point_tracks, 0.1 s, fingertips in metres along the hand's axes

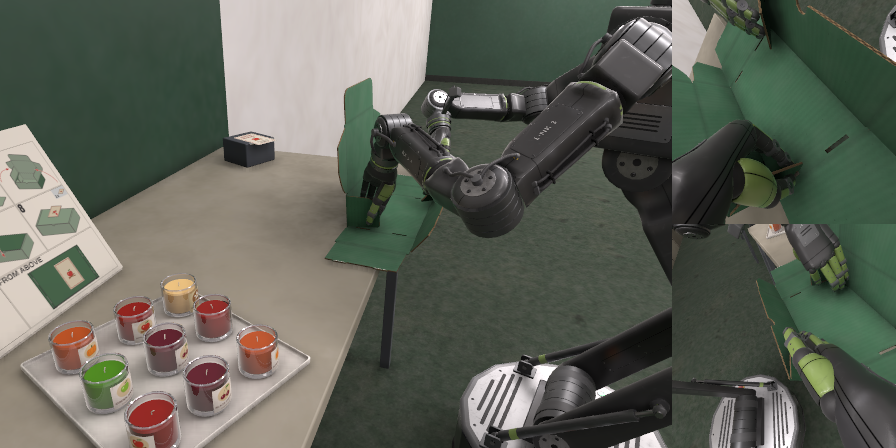R 322 -127 1259, 63 77 -13, -74 53 -43, 30, tips 55 104 74, 27 144 96, 4 154 101, -18 145 97, -40 123 85. L 78 -11 1105, -38 91 19, -24 10 -97, 20, tips 15 -42 123, 21 -57 127, 1 -97 124, -13 -107 121, -28 -105 102. Base. Camera 1257, 2 -91 -42
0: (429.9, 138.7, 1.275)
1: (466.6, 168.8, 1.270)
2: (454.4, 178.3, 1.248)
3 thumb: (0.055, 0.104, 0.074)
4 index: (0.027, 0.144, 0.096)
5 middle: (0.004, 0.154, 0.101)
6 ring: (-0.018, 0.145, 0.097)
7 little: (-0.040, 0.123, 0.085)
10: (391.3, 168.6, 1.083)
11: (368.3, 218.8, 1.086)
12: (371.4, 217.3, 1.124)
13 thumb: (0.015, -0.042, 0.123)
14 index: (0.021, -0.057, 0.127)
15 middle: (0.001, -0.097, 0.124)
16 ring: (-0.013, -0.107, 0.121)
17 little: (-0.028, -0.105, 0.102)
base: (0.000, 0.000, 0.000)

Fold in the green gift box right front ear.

0: (430.8, 141.0, 1.271)
1: (468.0, 170.8, 1.264)
2: (455.8, 180.4, 1.243)
4 index: (0.027, 0.143, 0.096)
5 middle: (0.004, 0.153, 0.102)
6 ring: (-0.017, 0.145, 0.097)
7 little: (-0.040, 0.123, 0.084)
10: (390.3, 175.0, 1.090)
11: (368.8, 225.0, 1.095)
12: (370.8, 224.4, 1.119)
13 thumb: (0.015, -0.058, 0.117)
14 index: (0.020, -0.045, 0.123)
15 middle: (0.004, -0.106, 0.126)
16 ring: (-0.012, -0.107, 0.121)
